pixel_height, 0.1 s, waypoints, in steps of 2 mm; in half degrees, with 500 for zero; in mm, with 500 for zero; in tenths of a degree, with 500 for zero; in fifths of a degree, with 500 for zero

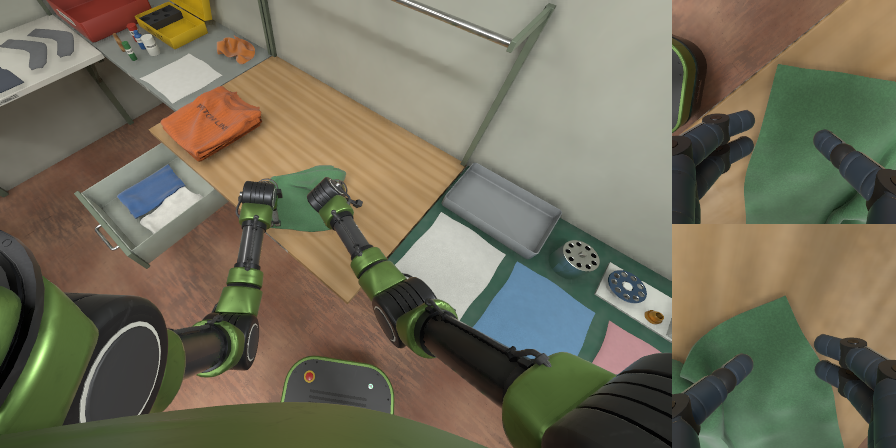R 0 839 518, 2 100 7, -29 7 -96, 48, tips 0 -33 146, 12 32 147, -12 32 147. L -202 837 520, -1 100 7, -11 -7 99, 47, tips 0 32 146, 12 -31 147, -12 -31 147. Base. Head 8 60. Camera 1719, 0 87 50, 100 0 0

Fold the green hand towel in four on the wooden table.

R335214436500501500500t500500500i500500500m500500500 L274213436500500500499t500499500i500500500m500500500 B500500500 E499500
